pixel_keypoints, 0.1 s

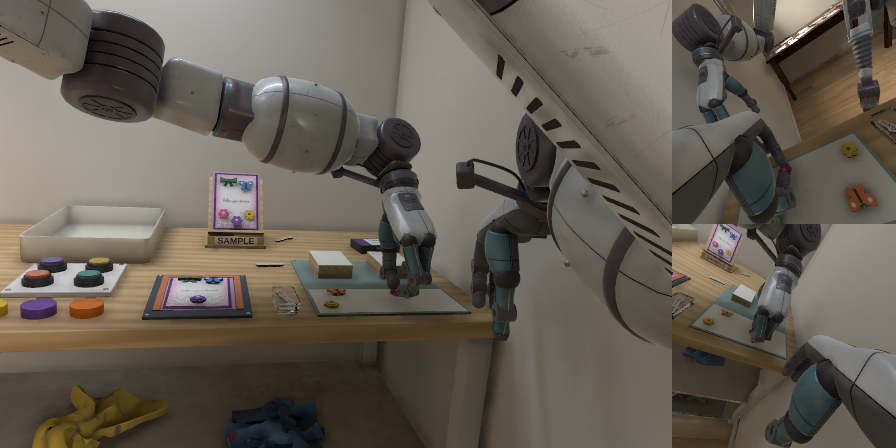R 207 113 670, -7 98 21, 9 -20 98, 79, tips 22 8 153, 30 108 154, 6 108 154. L 103 110 802, -6 98 18, -37 -19 91, 6, tips 24 -37 133, 27 -73 135, 9 -54 82. Base. Camera 279, 7 -98 -20

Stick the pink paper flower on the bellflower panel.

R667493500663649496646606503t500499500i500501500m500500500 L543468488534578484539584491t500495499i501505499m500499498 B500500500
